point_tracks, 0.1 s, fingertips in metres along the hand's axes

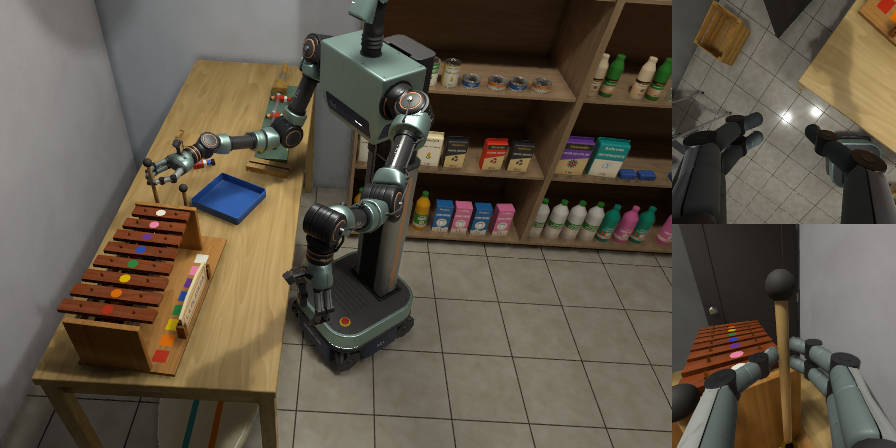R -560 -135 1610, -54 55 -64, -84 -39 37, 8, tips 0 -13 145, 12 12 147, -12 12 147. L -59 197 1196, -15 84 51, -52 -51 69, 46, tips 0 32 145, 12 -31 146, -12 -31 146. Base. Camera 1260, 5 -74 -67
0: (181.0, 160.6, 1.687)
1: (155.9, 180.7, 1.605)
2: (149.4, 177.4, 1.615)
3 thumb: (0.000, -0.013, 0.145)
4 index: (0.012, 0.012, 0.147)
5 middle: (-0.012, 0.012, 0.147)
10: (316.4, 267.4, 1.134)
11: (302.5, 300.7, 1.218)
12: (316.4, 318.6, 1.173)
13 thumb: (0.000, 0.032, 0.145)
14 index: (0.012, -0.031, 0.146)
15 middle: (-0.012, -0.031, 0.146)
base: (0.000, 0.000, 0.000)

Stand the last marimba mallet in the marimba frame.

0: (181.1, 161.7, 1.691)
1: (155.3, 181.4, 1.610)
2: (150.6, 179.1, 1.618)
3 thumb: (0.000, -0.003, 0.141)
4 index: (0.012, 0.006, 0.144)
5 middle: (-0.012, 0.004, 0.145)
10: (316.2, 267.0, 1.135)
11: (302.4, 300.3, 1.219)
12: (316.2, 318.2, 1.174)
13 thumb: (0.000, 0.031, 0.145)
14 index: (0.012, -0.030, 0.146)
